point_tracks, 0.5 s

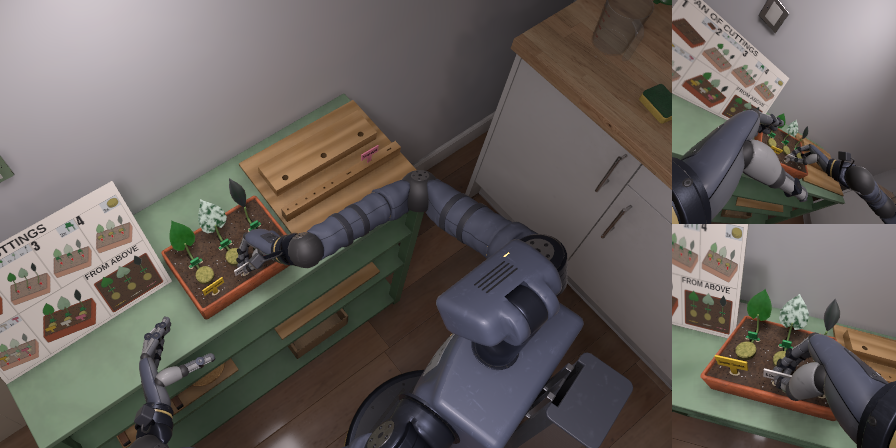R -208 94 1521, -42 60 68, -51 -77 38, 0, tips 15 39 124, 24 52 125, 6 53 125, -10 43 56, -22 42 51. L -286 224 1267, 61 -59 54, 79 52 -33, 96, tips 15 12 123, 21 -106 124, 4 -106 125, -13 -107 122, -28 -104 102. Base. Camera 1480, 2 -47 -88
0: (262.5, 232.7, 1.440)
1: (246.6, 267.2, 1.517)
2: (242.6, 260.3, 1.525)
3: (0.015, 0.039, 0.124)
4: (0.024, 0.052, 0.125)
5: (0.006, 0.053, 0.125)
6: (-0.010, 0.043, 0.056)
7: (-0.022, 0.042, 0.051)
10: (137.4, 385.0, 1.202)
11: (207.5, 357.7, 1.248)
12: (164.0, 322.9, 1.286)
13: (0.015, 0.012, 0.123)
14: (0.021, -0.106, 0.124)
15: (0.004, -0.106, 0.125)
16: (-0.013, -0.107, 0.122)
17: (-0.028, -0.104, 0.102)
base: (0.000, 0.000, 0.000)

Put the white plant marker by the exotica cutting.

0: (262.4, 232.8, 1.440)
1: (247.2, 268.5, 1.516)
2: (241.8, 259.2, 1.526)
3: (0.015, 0.034, 0.124)
4: (0.024, 0.057, 0.125)
5: (0.006, 0.058, 0.125)
7: (-0.021, 0.041, 0.051)
10: (137.4, 384.9, 1.202)
11: (207.5, 357.7, 1.248)
12: (164.0, 322.8, 1.286)
